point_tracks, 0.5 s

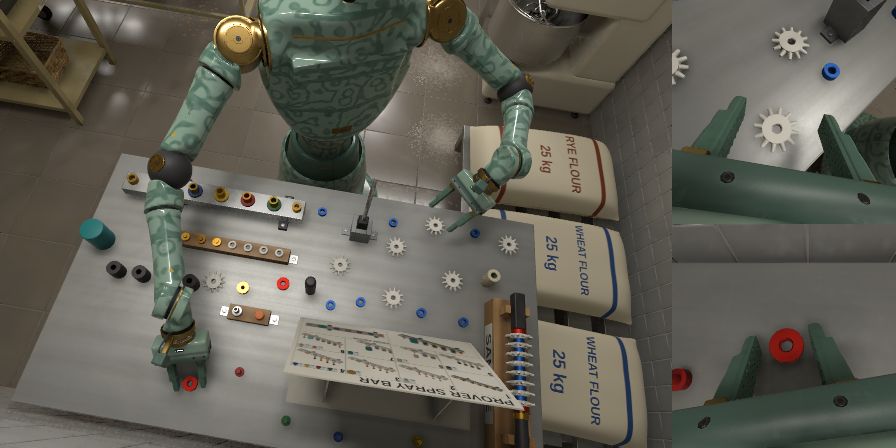R -326 354 931, 4 93 37, -99 9 -12, 47. L 279 -22 1088, -66 60 46, -49 -80 34, 70. Base. Camera 1029, 6 -41 -91
0: (179.5, 337.1, 0.887)
1: (204.2, 379.7, 0.935)
2: (173.4, 383.6, 0.927)
10: (479.6, 185.2, 1.033)
11: (432.1, 201.1, 1.103)
12: (452.1, 228.5, 1.073)
base: (0.000, 0.000, 0.000)

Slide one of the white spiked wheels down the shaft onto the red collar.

0: (179.5, 337.3, 0.884)
1: (193.5, 381.3, 0.930)
2: (184.2, 382.5, 0.927)
10: (479.6, 185.3, 1.033)
11: (432.1, 201.1, 1.103)
12: (452.1, 228.6, 1.073)
base: (0.000, 0.000, 0.001)
